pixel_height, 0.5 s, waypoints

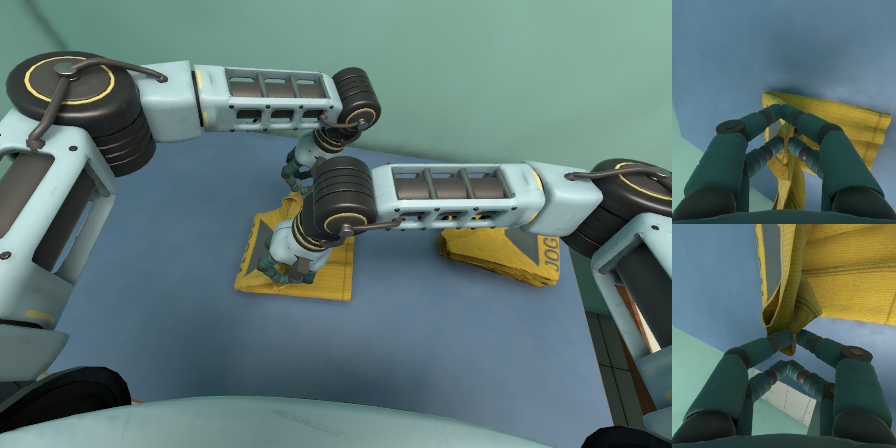R -93 435 203, -46 89 4, 88 46 -8, 0, tips 18 2 128, 19 17 129, -19 7 128, -19 -2 128. L -75 437 399, -45 89 11, 89 46 -5, 0, tips 19 1 131, 19 -7 132, -19 -6 128, -19 10 128. Base. Head 6 56. Camera 589, 0 83 56, 100 0 0

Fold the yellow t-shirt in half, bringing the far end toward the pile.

R253251200500500493500t500523482i500461474m500464470r500535468 L280164196498500493500t500469476i500545459m500535471r500465473 B500500500
